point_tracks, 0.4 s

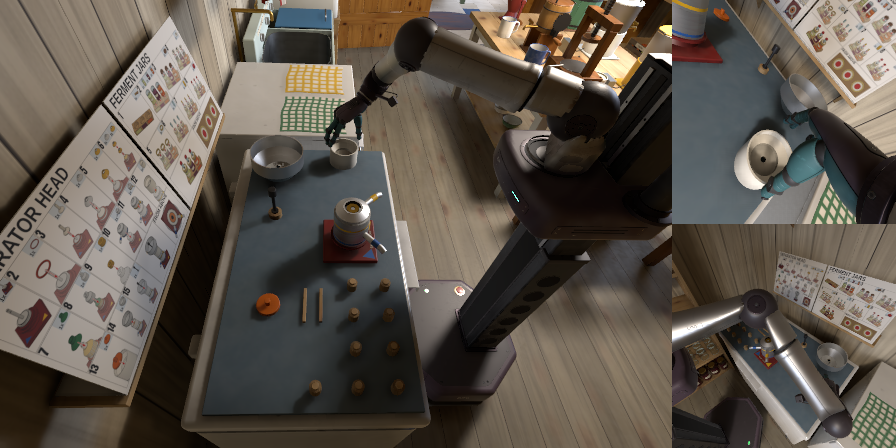R 29 -283 1147, -15 68 72, -86 27 -44, 96, tips 15 -12 123, 24 106 124, 6 107 126, -10 40 66, -21 39 60. Base. Camera 801, 4 -64 -77
0: (350.0, 105.3, 1.061)
1: (358.0, 135.7, 1.172)
2: (328.7, 141.5, 1.122)
3: (0.015, -0.012, 0.123)
4: (0.024, 0.106, 0.124)
5: (0.006, 0.107, 0.126)
6: (-0.010, 0.040, 0.066)
7: (-0.021, 0.039, 0.060)
base: (0.000, 0.000, 0.000)

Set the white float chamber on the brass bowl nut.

0: (350.0, 107.8, 1.068)
1: (357.9, 137.7, 1.179)
2: (328.8, 143.5, 1.129)
3: (0.015, -0.013, 0.123)
